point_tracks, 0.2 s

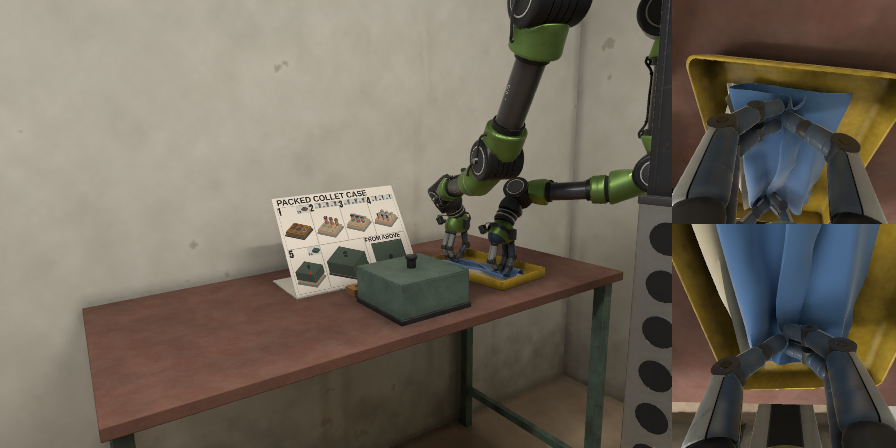R 482 139 1447, 3 98 20, 82 -13 55, 0, tips 0 -6 142, 12 7 145, -12 7 145. L 391 110 1605, -1 98 18, 84 -9 53, 0, tips 0 6 140, 12 -9 143, -12 -9 143. Base. Camera 474, -4 -98 -20
0: (500.7, 230.2, 1.423)
1: (496.9, 270.8, 1.441)
2: (501.3, 269.5, 1.452)
3: (0.000, -0.006, 0.142)
4: (0.012, 0.007, 0.145)
5: (-0.012, 0.007, 0.145)
10: (457.0, 220.4, 1.584)
11: (457.1, 256.3, 1.610)
12: (452.8, 257.0, 1.600)
13: (0.000, 0.006, 0.140)
14: (0.012, -0.009, 0.143)
15: (-0.012, -0.009, 0.143)
base: (0.000, 0.000, 0.000)

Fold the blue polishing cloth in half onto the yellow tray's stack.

0: (500.6, 230.4, 1.422)
1: (497.1, 271.0, 1.441)
2: (501.5, 269.6, 1.452)
3: (0.000, 0.002, 0.139)
4: (0.012, 0.001, 0.142)
5: (-0.012, 0.000, 0.142)
10: (457.5, 220.6, 1.586)
11: (458.0, 256.4, 1.612)
12: (453.6, 257.2, 1.601)
13: (0.000, 0.004, 0.139)
14: (0.012, -0.005, 0.142)
15: (-0.012, -0.006, 0.143)
